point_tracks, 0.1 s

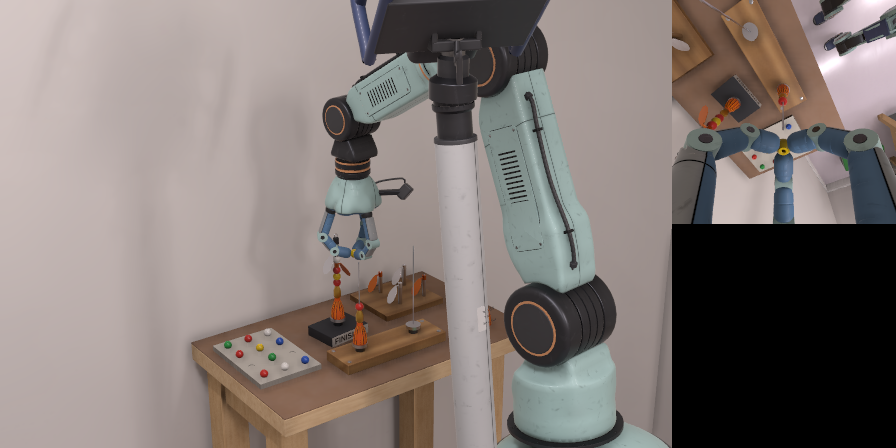R 31 56 1878, 2 93 36, -42 33 -84, 10, tips 0 -13 132, 11 6 132, -11 6 132. Base. Camera 937, -2 -93 -36
0: (352.1, 190.0, 1.835)
1: (356.6, 252.5, 1.890)
2: (349.7, 258.7, 1.865)
3: (0.000, -0.013, 0.132)
4: (0.011, 0.006, 0.132)
5: (-0.011, 0.006, 0.132)
base: (0.000, 0.000, 0.000)

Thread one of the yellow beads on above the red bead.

0: (356.2, 188.0, 1.834)
1: (360.1, 251.5, 1.886)
2: (355.3, 255.6, 1.869)
3: (0.000, -0.012, 0.131)
4: (0.009, 0.004, 0.130)
5: (-0.008, 0.004, 0.130)
